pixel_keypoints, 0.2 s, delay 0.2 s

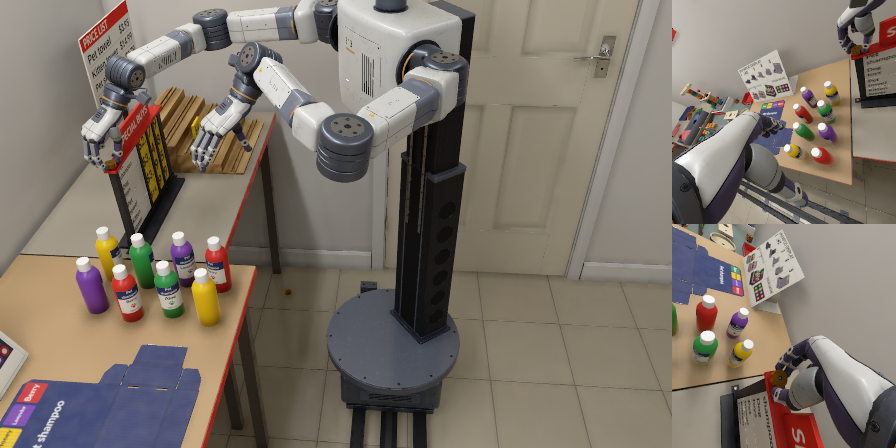R -563 -155 1535, 2 79 61, -69 45 -56, 22, tips 14 28 125, 24 65 126, 6 63 126, -9 40 66, -22 39 59. L -249 -154 1370, 2 79 61, 86 -33 40, 96, tips 15 12 123, 21 -106 124, 4 -106 125, -13 -107 122, -28 -104 102. Base. Camera 1855, -2 -79 -61

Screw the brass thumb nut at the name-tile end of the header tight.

R263343501280404497271410504t506537482i496481492m499484490r500500497l501500497 L380322500 B500500500
